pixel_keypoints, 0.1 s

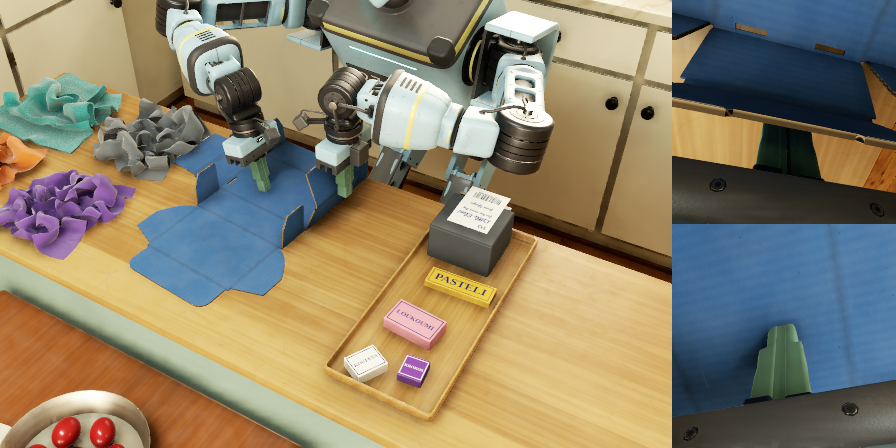R -147 -80 1589, 19 83 52, -60 52 -61, 0. L 17 -66 1483, 2 77 64, 60 -53 61, 0. Base. Camera 987, -1 -76 -65

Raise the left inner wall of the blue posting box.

R414373507432447507426454507 L513377498517450499509460497 B500500500
